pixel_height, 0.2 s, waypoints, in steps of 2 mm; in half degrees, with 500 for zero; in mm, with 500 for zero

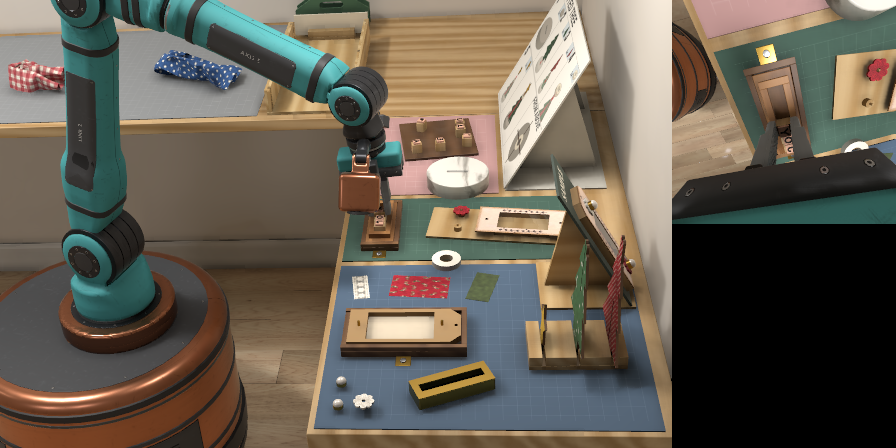R -6 1013 1666, 10 99 -2, 99 -10 -11, 19. Camera 1862, -4 53 85, 100 8 0

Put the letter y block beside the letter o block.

R380210421502500511481
